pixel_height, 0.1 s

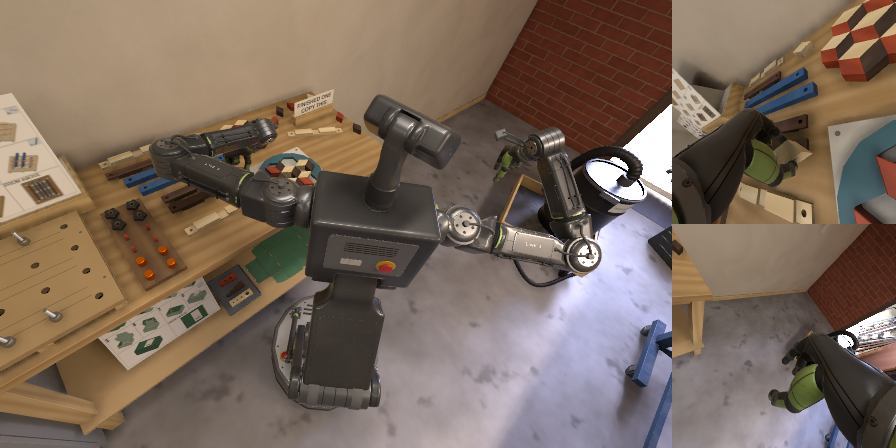R 612 609 739, -1 100 0, 33 0 94, 29, tips 15 16 124, 15 77 126, 7 43 74, -10 40 66, -22 39 59. L -250 810 838, -7 98 -16, 94 1 -34, 17, tips 15 -24 124, 15 -68 125, 7 -45 63, -10 -43 56, -22 -42 51. Base. Camera 889, 11 79 61, 99 -14 0

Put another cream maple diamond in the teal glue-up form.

R496171280500500500499t500500500i500500500m500500500r500500500l500500499 L253168078500499499485t501488497i502512497m500500500r500500500l500500500 B500500500
